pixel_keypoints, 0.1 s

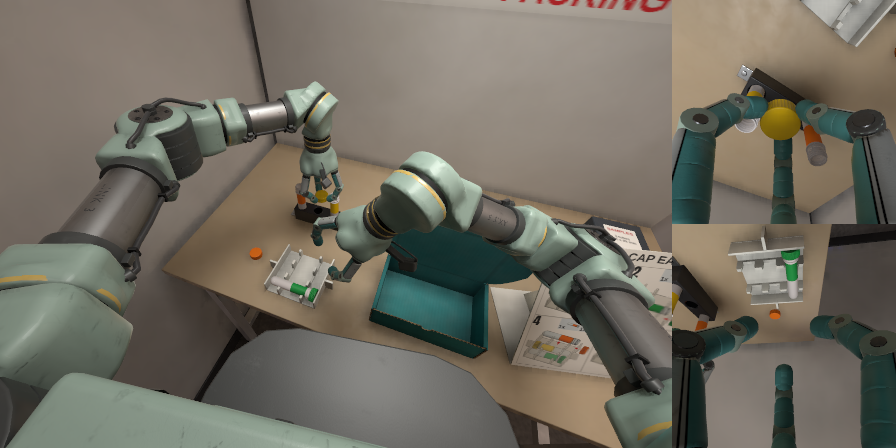R -3 54 510, -44 38 81, -78 28 -56, 52, tips 0 -34 147, 29 17 147, -30 17 147. L -41 -78 714, 0 65 76, -73 52 -45, 29, tips 0 20 146, 22 -11 146, -19 -12 146. Base. Camera 666, 0 -64 -77

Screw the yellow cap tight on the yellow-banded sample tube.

R531506500511531500482550500t500500500i500500500m500500500 L494392533492453533498442527t500489495i484507493m515509492 B500500500
